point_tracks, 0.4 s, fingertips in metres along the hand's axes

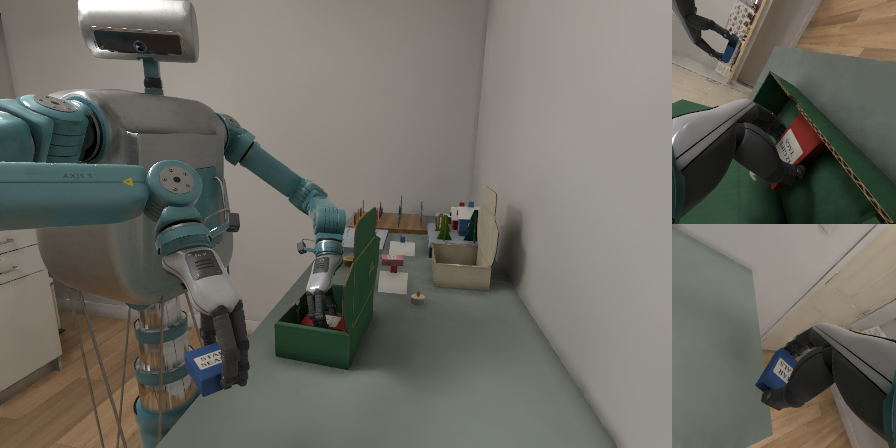R -144 166 466, -1 97 23, 62 18 -76, 66, tips 15 11 125, 20 93 127, 4 90 125. L -17 208 796, 22 96 15, 29 -22 93, 53, tips 16 -12 124, 21 -79 126, 5 -80 126. Base. Camera 412, 1 -97 -23
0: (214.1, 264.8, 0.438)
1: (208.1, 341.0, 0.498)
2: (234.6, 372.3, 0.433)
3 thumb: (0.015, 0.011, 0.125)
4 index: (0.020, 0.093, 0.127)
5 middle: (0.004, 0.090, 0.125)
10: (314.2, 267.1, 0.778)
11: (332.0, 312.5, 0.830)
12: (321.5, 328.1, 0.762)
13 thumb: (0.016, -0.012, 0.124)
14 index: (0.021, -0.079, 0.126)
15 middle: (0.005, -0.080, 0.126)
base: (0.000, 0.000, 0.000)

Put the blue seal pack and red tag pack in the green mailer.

0: (214.1, 264.8, 0.438)
1: (210.2, 343.5, 0.493)
2: (231.9, 369.1, 0.439)
3 thumb: (0.014, 0.020, 0.124)
5 middle: (0.005, 0.081, 0.125)
10: (314.1, 270.0, 0.779)
11: (332.3, 314.6, 0.834)
12: (321.0, 331.6, 0.761)
13 thumb: (0.016, -0.009, 0.124)
14 index: (0.021, -0.083, 0.126)
15 middle: (0.004, -0.083, 0.126)
